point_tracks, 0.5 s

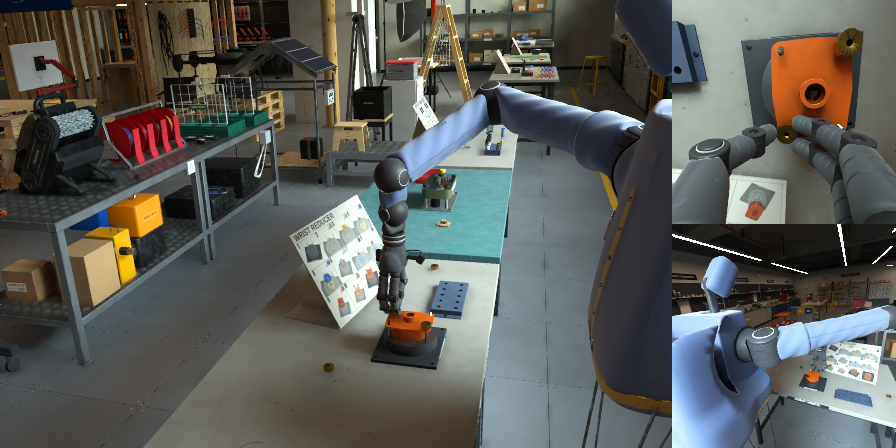R 159 217 1669, 5 94 33, -42 32 -85, 17, tips 0 -20 177, 15 19 178, -15 20 178. Base. Camera 871, -5 -94 -33
0: (393.2, 262.3, 1.630)
1: (396.1, 300.2, 1.685)
2: (391.5, 306.2, 1.653)
3: (0.000, -0.020, 0.177)
4: (0.015, 0.019, 0.178)
5: (-0.015, 0.020, 0.178)
base: (0.000, 0.000, 0.000)

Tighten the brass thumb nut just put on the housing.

0: (392.8, 262.2, 1.630)
1: (396.1, 299.7, 1.688)
2: (390.7, 306.5, 1.652)
3: (0.000, -0.022, 0.176)
4: (0.015, 0.022, 0.177)
5: (-0.015, 0.023, 0.177)
